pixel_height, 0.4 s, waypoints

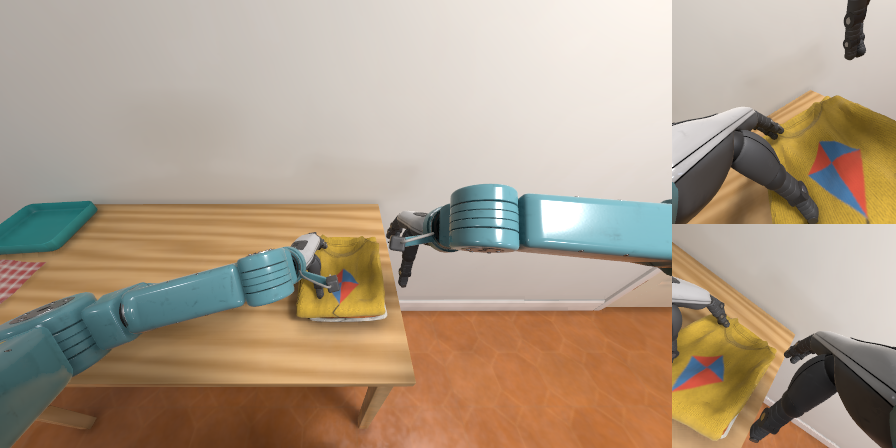R 123 372 305, -14 99 0, 0 0 100, 96, tips 15 -12 123, 21 106 124, 4 107 125. L -34 447 332, 26 95 17, 0 18 -98, 96, tips 15 15 121, 21 -106 124, 5 -106 125. Base. Head 0 43. Camera 530, 0 68 73, 100 0 0

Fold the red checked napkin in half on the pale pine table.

Rt500500500i500500500m500500500 L319262099t500497502i500500500m500500500 B500500500
